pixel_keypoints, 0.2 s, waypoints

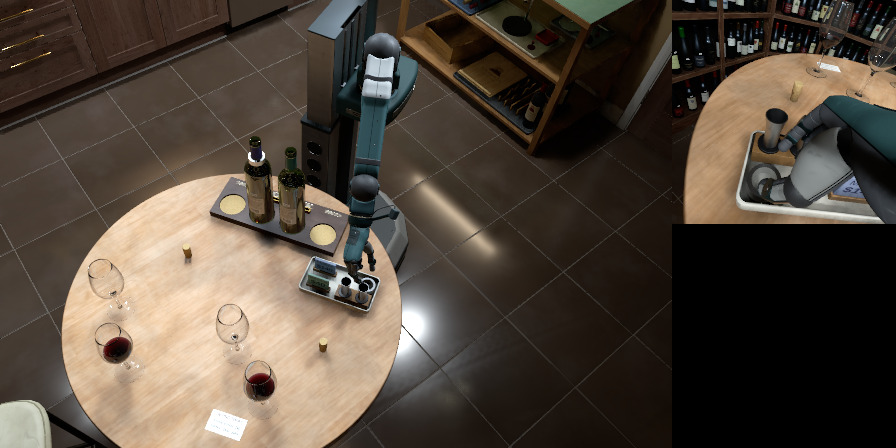R 80 134 1609, 32 75 57, -62 62 -48, 23, tips 15 20 124, 15 74 125, 7 43 74. Base. Camera 1451, 4 -58 -81

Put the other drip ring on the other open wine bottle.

R516534511533575509526588511t500504500i500497500m500501499
